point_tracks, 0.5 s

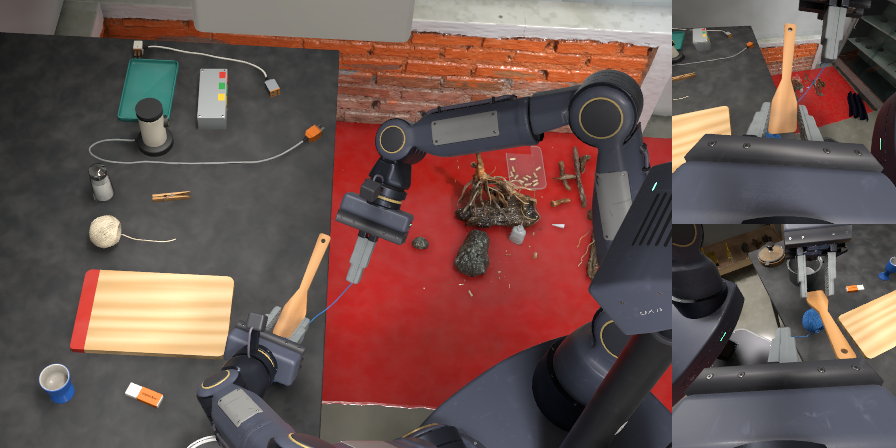R 30 81 1501, -33 93 14, -92 -35 19, 0. L -74 153 1489, 34 -41 85, 92 35 -20, 39. Camera 2309, 3 -55 -83
0: (379.0, 203.1, 1.484)
1: (359.4, 276.1, 1.499)
2: (347.8, 271.5, 1.503)
10: (257.2, 360.7, 1.387)
11: (305.1, 326.8, 1.483)
12: (271.3, 313.2, 1.494)

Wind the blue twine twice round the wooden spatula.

0: (348.7, 184.1, 1.421)
1: (328.6, 260.6, 1.436)
2: (316.6, 255.8, 1.440)
10: (257.0, 360.8, 1.387)
11: (302.0, 325.6, 1.484)
12: (274.0, 314.4, 1.493)
